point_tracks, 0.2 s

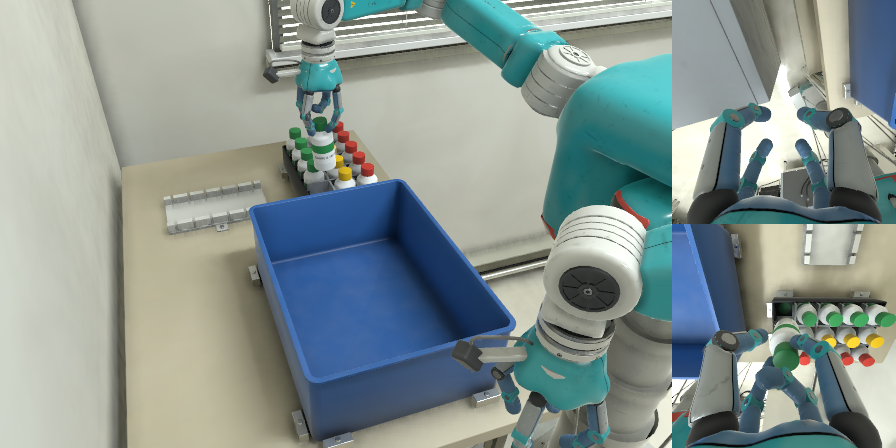R -31 -193 1037, 0 80 60, 45 -54 72, 1, tips 0 -31 123, 19 0 127, 0 -17 79, -18 0 126. L 207 200 550, 2 80 60, -72 -40 57, 43, tips 0 28 123, 28 0 123, 0 -28 123, -28 0 123. Base. Camera 693, -1 -80 -60
0: (317.3, 60.3, 0.966)
1: (316.2, 124.2, 1.030)
2: (321.3, 119.7, 1.045)
3: (0.000, -0.031, 0.123)
4: (0.019, 0.000, 0.127)
5: (0.000, -0.017, 0.079)
6: (-0.018, 0.000, 0.126)
10: (567.2, 341.2, 0.478)
11: (511.6, 402.2, 0.568)
12: (569.5, 440.0, 0.532)
13: (0.000, 0.028, 0.123)
14: (0.028, 0.000, 0.123)
15: (0.000, -0.028, 0.123)
16: (-0.028, 0.000, 0.123)
base: (0.000, 0.000, 0.000)

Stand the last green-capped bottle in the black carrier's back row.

0: (314.7, 69.2, 0.970)
1: (313.7, 132.2, 1.035)
2: (319.0, 127.6, 1.050)
3: (0.000, -0.032, 0.124)
4: (0.011, 0.000, 0.124)
6: (-0.010, 0.000, 0.124)
10: (567.0, 341.4, 0.478)
11: (511.6, 402.5, 0.568)
12: (569.1, 440.0, 0.532)
